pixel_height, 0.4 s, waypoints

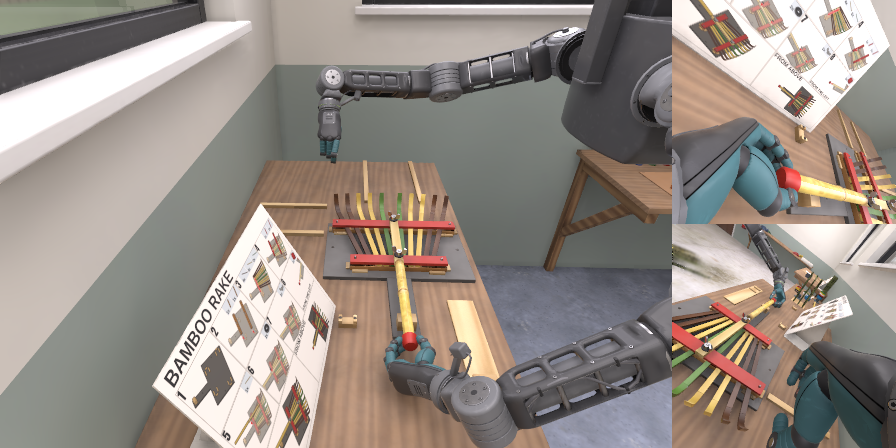R -6 470 1086, 0 100 0, -4 0 -100, 25, tips 16 19 106, 16 75 108, 6 43 74, -10 40 66. L 139 609 532, 17 25 95, 90 -43 -4, 22, tips 14 -26 124, 23 -63 125, 6 -62 124, -10 -43 56. Base. Camera 650, 0 54 84, 100 0 0

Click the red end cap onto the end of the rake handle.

R333159180500500500499t500501500i500500500m500500500r500500500 L408339039502502500486t504471490i499514496m499512496r500501500 B500500500
